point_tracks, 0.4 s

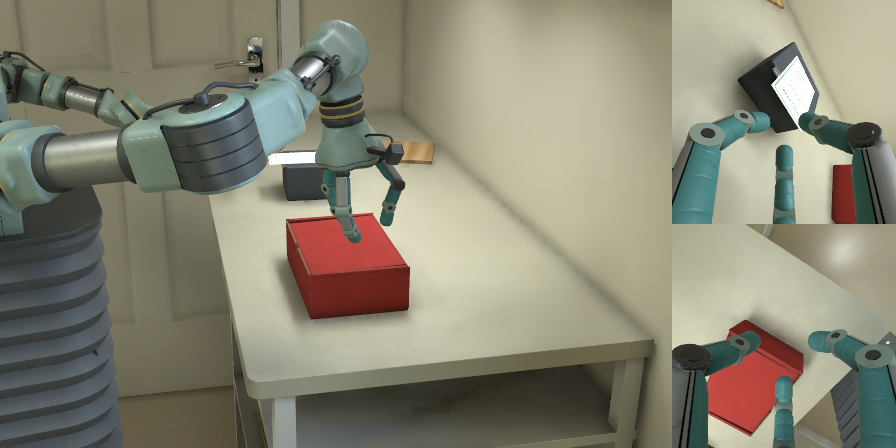R 36 -3 1260, 17 91 39, -97 23 -12, 51, tips 0 -33 147, 29 17 147, -29 17 146. L -194 -150 1884, 92 31 24, 37 -88 -29, 32, tips 0 24 147, 21 -12 146, -21 -11 147. Base. Camera 641, 0 -93 -37
0: (346.6, 140.5, 1.214)
1: (385.0, 215.3, 1.265)
2: (336.2, 227.1, 1.256)
3: (0.000, -0.033, 0.147)
4: (0.029, 0.017, 0.147)
5: (-0.029, 0.017, 0.146)
10: (187.1, 132.1, 1.856)
11: (246.4, 139.9, 1.877)
12: (238.0, 162.3, 1.892)
13: (0.000, 0.024, 0.147)
14: (0.021, -0.012, 0.146)
15: (-0.021, -0.011, 0.147)
base: (0.000, 0.000, 0.000)

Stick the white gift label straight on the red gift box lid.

0: (346.3, 140.3, 1.214)
1: (384.7, 215.2, 1.264)
2: (336.0, 226.9, 1.256)
3: (0.000, -0.034, 0.147)
4: (0.029, 0.016, 0.147)
10: (195.5, 137.9, 1.861)
11: (253.8, 147.6, 1.883)
12: (246.8, 165.8, 1.896)
13: (0.000, 0.018, 0.147)
14: (0.017, -0.010, 0.146)
15: (-0.016, -0.009, 0.147)
